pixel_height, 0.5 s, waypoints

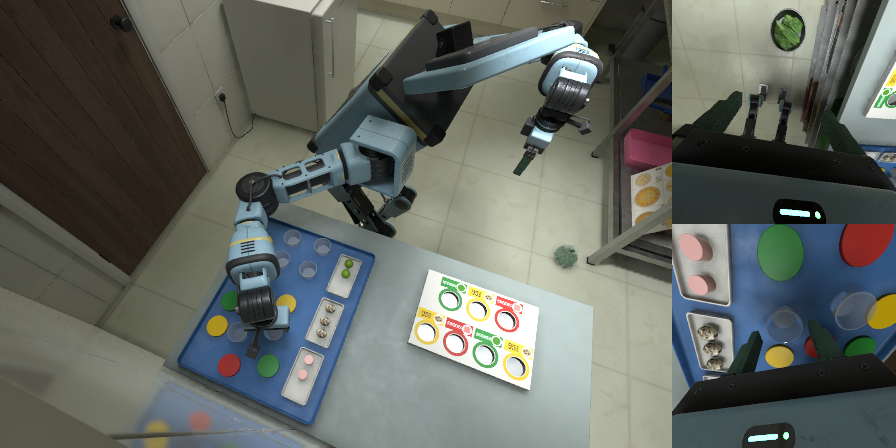R -174 944 229, -1 100 0, -100 -1 -5, 65. L 526 755 658, 0 100 0, -51 0 -86, 110. Base. Camera 1009, 0 86 50, 100 0 0

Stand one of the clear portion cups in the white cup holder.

R273329040 L524155254
